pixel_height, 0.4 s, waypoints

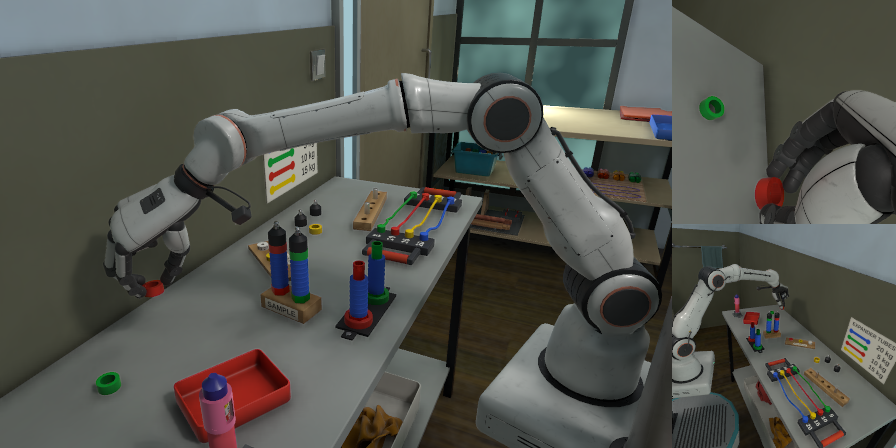R -327 440 757, -19 93 31, -87 -1 -50, 24, tips 21 43 177, 34 90 179, 9 86 178, -14 58 82, -31 59 74. Base. Camera 567, 0 41 91, 100 1 0

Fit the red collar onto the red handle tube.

R197250178499522499485t502509497i499493498m500498500r499503497l500501498 B500500500
